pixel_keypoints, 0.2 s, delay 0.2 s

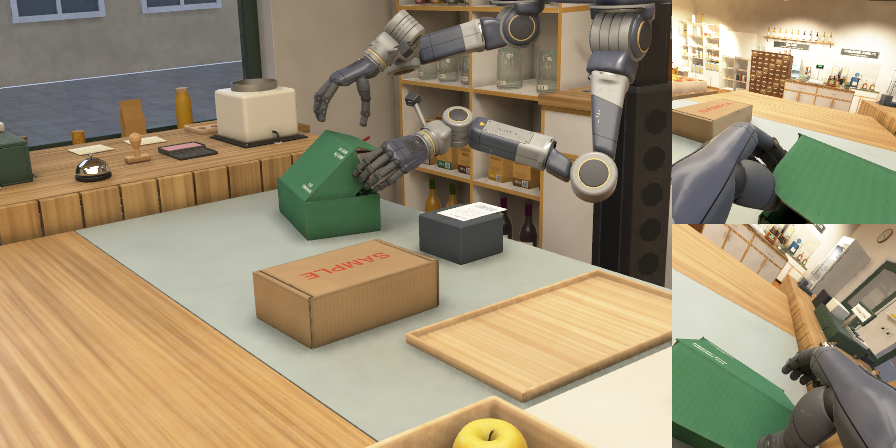R 15 -233 1910, -15 96 23, -95 -8 -30, 81, tips 15 -1 124, 21 95 125, 4 95 126, -12 95 122, -27 92 108. L 54 -100 1790, -77 59 23, 31 3 95, 0, tips 21 -42 122, 21 -60 125, 5 -53 123, -12 -55 120, -28 -56 109. Base. Camera 1338, -5 -96 -28

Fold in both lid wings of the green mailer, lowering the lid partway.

R515263488529351489483342488t500499500i500500500m500500500r500500500l500503499 L570375501526430501523429501t488488494i499514495m500500500r500499500l500500500 B500500500
